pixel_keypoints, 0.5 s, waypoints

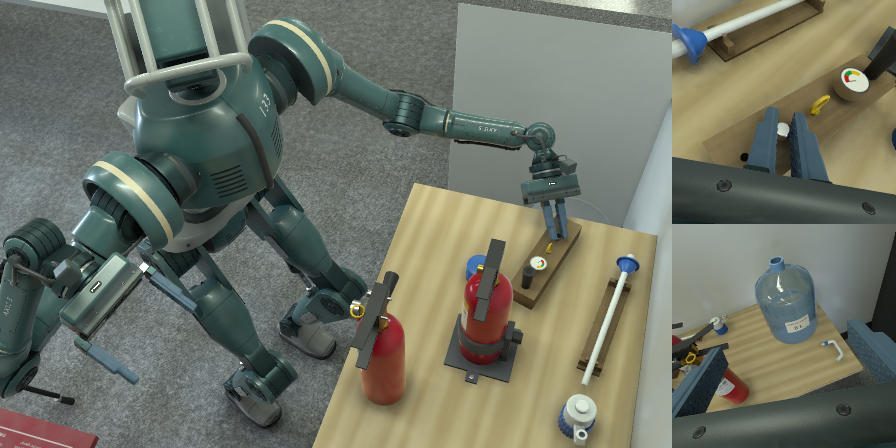R -237 155 958, 80 60 1, -53 72 -45, 110. L 474 20 1519, 17 98 -4, -98 17 -2, 12. Base. Camera 1321, -9 -60 -80

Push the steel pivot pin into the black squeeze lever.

L708405468715491467725488466 B500500500
